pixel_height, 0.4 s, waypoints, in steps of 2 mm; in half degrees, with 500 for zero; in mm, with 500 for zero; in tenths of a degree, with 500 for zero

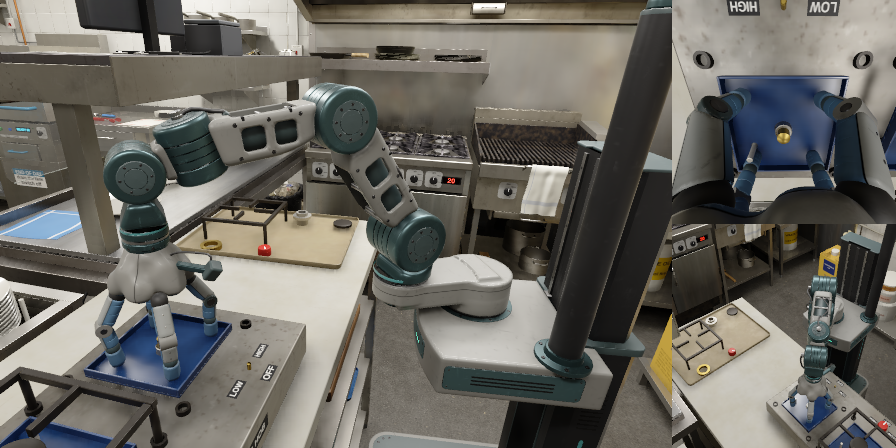R -254 401 490, -1 100 0, -86 -1 -52, 113, tips 0 -70 162, 65 0 162, 0 62 163, -62 0 163. Base. Camera 1400, 1 39 92, 100 -2 0

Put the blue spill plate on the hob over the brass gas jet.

R160326511501500499509t500489496i516500495m500520495r478500494
